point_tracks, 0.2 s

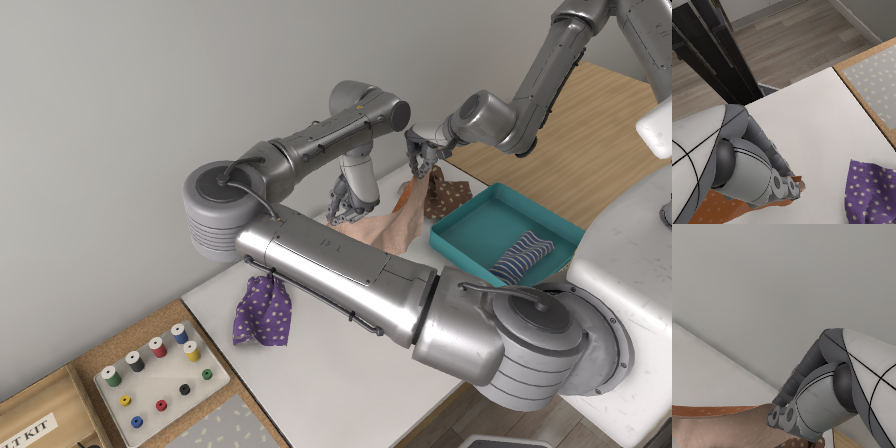R 175 -120 1078, -4 63 78, -62 -62 48, 0, tips 16 39 135, 18 53 135, 7 49 67, -11 46 60. L -2 -12 982, -43 51 74, -58 -79 21, 0, tips 17 -42 136, 19 -55 136, 7 -49 68, -11 -46 60. Base. Camera 1783, -5 -71 -70
0: (425.4, 124.7, 0.984)
1: (418.9, 170.6, 1.073)
2: (412.5, 165.3, 1.082)
3: (0.016, 0.039, 0.135)
4: (0.018, 0.053, 0.135)
5: (0.007, 0.049, 0.067)
6: (-0.011, 0.046, 0.060)
10: (362.6, 182.0, 0.893)
11: (331.0, 212.9, 0.984)
12: (336.9, 220.8, 0.980)
13: (0.017, -0.042, 0.136)
14: (0.019, -0.055, 0.136)
15: (0.007, -0.049, 0.068)
16: (-0.011, -0.046, 0.060)
base: (0.000, 0.000, 0.000)

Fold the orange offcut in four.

0: (425.0, 128.4, 0.991)
1: (418.5, 173.7, 1.079)
2: (412.2, 168.5, 1.089)
3: (0.018, 0.059, 0.128)
4: (0.022, 0.034, 0.126)
5: (0.007, 0.048, 0.068)
6: (-0.011, 0.046, 0.061)
10: (359.2, 187.3, 0.897)
11: (327.6, 218.2, 0.986)
12: (333.4, 226.1, 0.982)
13: (0.020, -0.066, 0.127)
14: (0.021, -0.035, 0.127)
15: (0.007, -0.048, 0.068)
16: (-0.011, -0.046, 0.061)
